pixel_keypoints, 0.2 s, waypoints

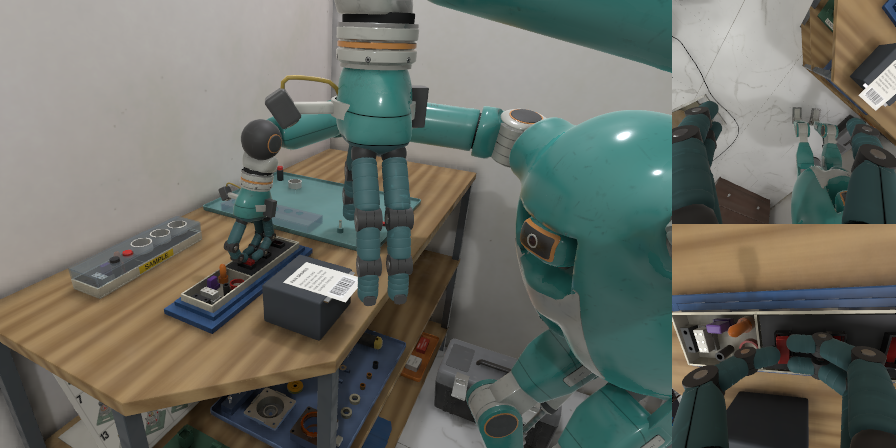R -173 70 828, -17 94 30, 45 -20 87, 6, tips 0 -12 130, 12 11 131, -12 11 131. L 26 14 384, -3 91 42, -13 -42 90, 126, tips 0 75 145, 12 -74 147, -12 -74 147. Base. Camera 462, 3 -91 -42

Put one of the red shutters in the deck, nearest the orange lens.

R412466492407556504414552497t500510494i500491496m500494497 L536317500 B500500500
